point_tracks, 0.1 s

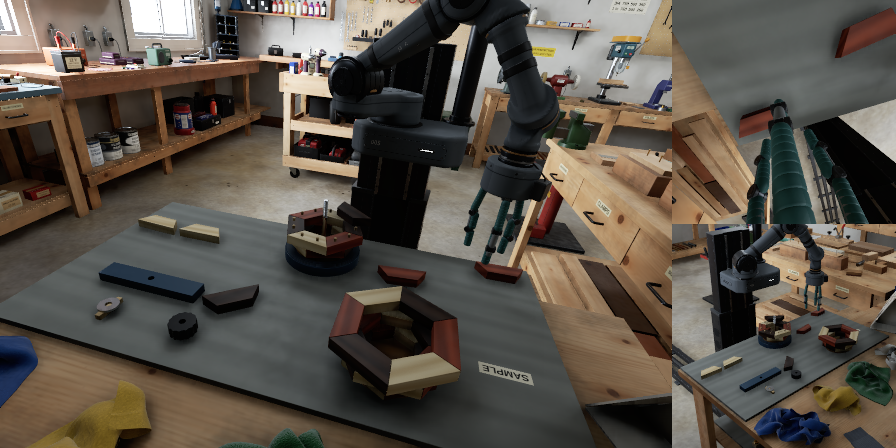R 329 54 778, -9 87 48, -97 2 -23, 68. Base. Camera 459, 8 -88 -47
0: (501.6, 197.9, 0.721)
1: (501.6, 246.6, 0.788)
2: (466.7, 248.0, 0.768)
base: (0.000, 0.000, 0.000)

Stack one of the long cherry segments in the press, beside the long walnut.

0: (516.3, 207.8, 0.725)
1: (515.4, 254.8, 0.794)
2: (482.7, 258.7, 0.769)
